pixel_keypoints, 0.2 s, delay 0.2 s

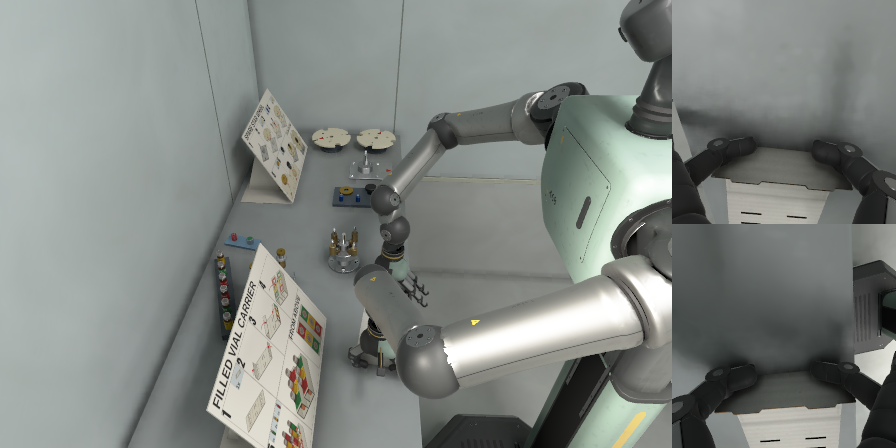R 149 200 1292, 0 80 60, 97 14 -18, 46, tips 0 -33 129, 23 102 130, 0 31 130, -23 102 130. L 102 349 1103, 2 77 64, -99 -7 12, 48, tips 0 33 129, 23 -102 129, 0 -32 130, -23 -102 129. Base. Camera 1808, -1 -79 -62

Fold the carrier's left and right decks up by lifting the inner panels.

R555551501538599496564606494t500499500i500500500m500502502r500500500 L543669490526706498557711498t500500500i500500500m500500501r500500500 B500500500
